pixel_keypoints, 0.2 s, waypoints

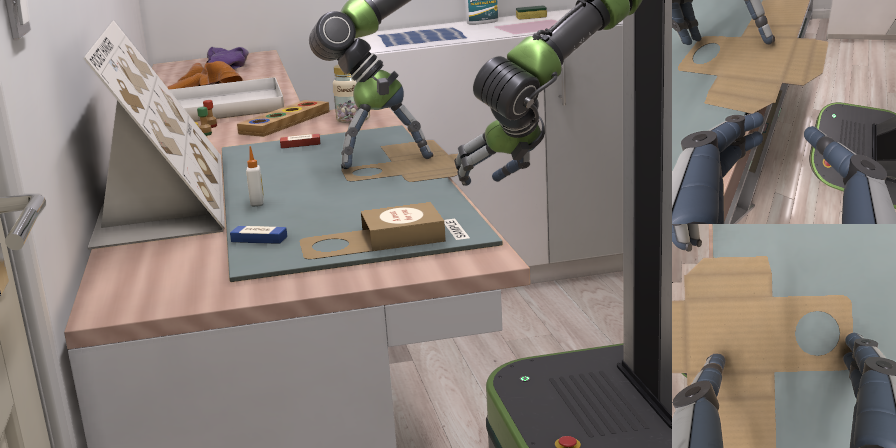R 91 -123 1759, 13 99 -2, -98 12 -16, 126, tips 0 -75 146, 12 74 146, -12 74 147. L 248 -85 1648, -31 51 80, 94 3 35, 44, tips 0 31 145, 12 -30 146, -12 -31 146. Base. Camera 489, -10 -94 -32

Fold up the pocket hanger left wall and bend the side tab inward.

R541303501588395502510408501t500501500i500500500m500500500 L677365501663428501627424500t500500500i500500500m500500500 B500500500
